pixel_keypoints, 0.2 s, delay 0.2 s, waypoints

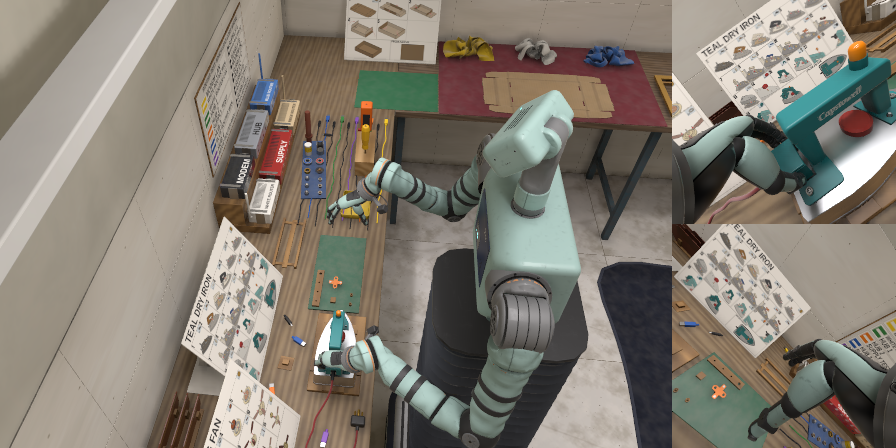R 34 -8 1649, 1 67 74, -99 -8 9, 81, tips 13 -10 103, 20 89 104, 5 90 105. L -4 374 1547, 4 47 88, 99 8 -8, 38, tips 13 -15 104, 20 -65 105, 5 -65 105. Base. Camera 1487, -1 -67 -74

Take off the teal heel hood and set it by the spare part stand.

R511449500528496500493492500t500500500i500500500m500500500 L495685495505707495490704495t501483497i499510498m500510497 B501500500
